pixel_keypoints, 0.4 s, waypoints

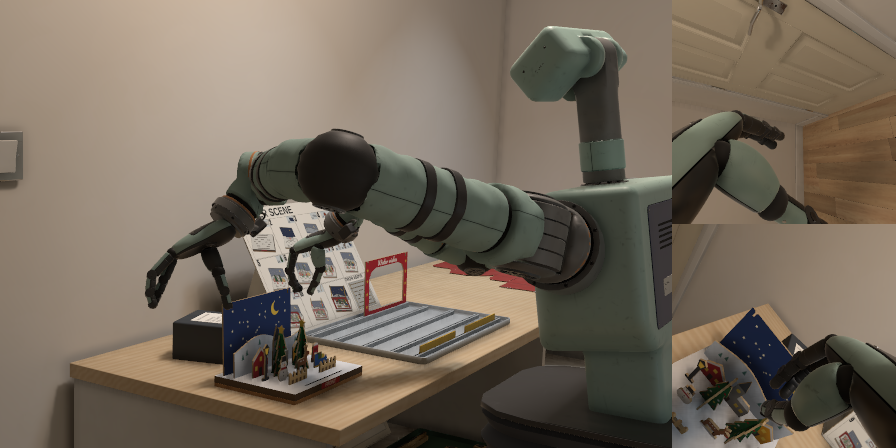R -57 113 1693, -10 98 15, -91 -15 38, 13, tips 13 27 105, 18 52 105, 3 52 105. L -197 105 1285, 1 97 -25, 98 4 20, 81, tips 13 10 103, 18 -89 104, 3 -90 105. Base. Camera 508, 4 -99 -13

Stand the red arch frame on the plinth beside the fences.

R475494498475594499461590498t500500500 L358487498t500500500i500500500m500500500 B517489501
